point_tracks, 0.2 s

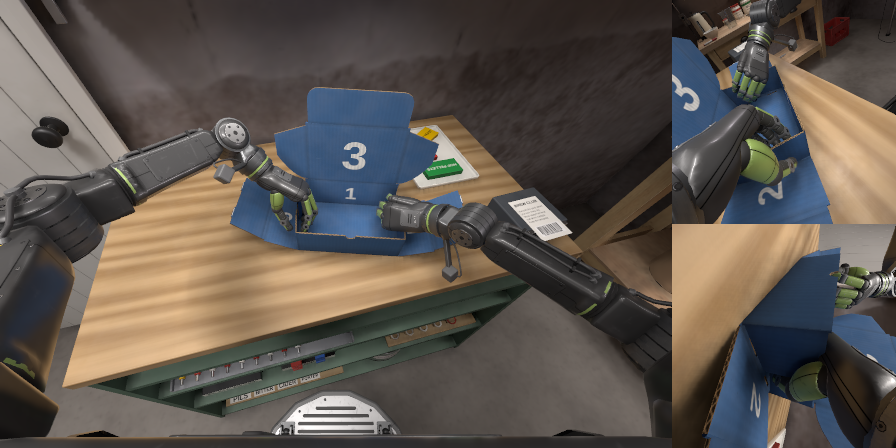R 139 -22 693, 1 -19 98, -100 -2 1, 0, tips 19 43 123, 21 55 126, 4 53 125, -12 51 121, -27 50 109. L -89 3 629, 6 82 57, -100 4 6, 17, tips 15 -31 124, 24 -64 125, 4 -62 125, -13 -61 121, -28 -62 109. Base. Head 0 52. Camera 560, 0 -62 -79
0: (402.1, 223.7, 0.575)
1: (395.4, 214.4, 0.693)
2: (387.3, 214.2, 0.693)
3: (0.019, 0.043, 0.123)
4: (0.021, 0.055, 0.126)
5: (0.004, 0.053, 0.125)
6: (-0.012, 0.051, 0.121)
7: (-0.027, 0.050, 0.109)
10: (286.8, 175.5, 0.561)
11: (287.3, 224.8, 0.630)
12: (303.4, 224.2, 0.628)
13: (0.015, -0.031, 0.124)
14: (0.024, -0.064, 0.125)
15: (0.004, -0.062, 0.125)
16: (-0.013, -0.061, 0.121)
17: (-0.028, -0.062, 0.109)
base: (0.000, 0.000, 0.000)
head: (-0.001, 0.902)

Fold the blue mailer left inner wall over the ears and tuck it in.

0: (402.5, 225.2, 0.580)
1: (395.9, 215.3, 0.697)
2: (387.8, 215.1, 0.698)
3: (0.019, 0.071, 0.108)
4: (0.019, 0.034, 0.116)
5: (0.004, 0.046, 0.121)
6: (-0.011, 0.048, 0.119)
7: (-0.026, 0.048, 0.109)
10: (281.5, 162.0, 0.529)
11: (282.1, 213.1, 0.606)
12: (302.6, 212.2, 0.603)
13: (0.015, -0.026, 0.124)
14: (0.022, -0.067, 0.125)
15: (0.004, -0.067, 0.125)
16: (-0.013, -0.066, 0.121)
17: (-0.028, -0.067, 0.109)
head: (0.000, 0.900)
